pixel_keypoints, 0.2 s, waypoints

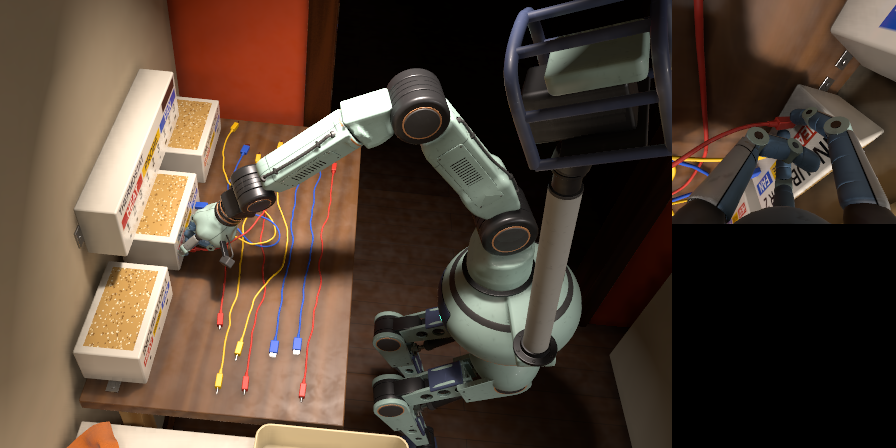R -312 52 1393, -61 47 63, -78 -49 -39, 28, tips 0 28 103, 13 9 147, -19 10 147. Base. Camera 1129, 7 -66 -74

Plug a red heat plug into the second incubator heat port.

R382495501366543502343524500t500500499i508513501m500500500 B500500500
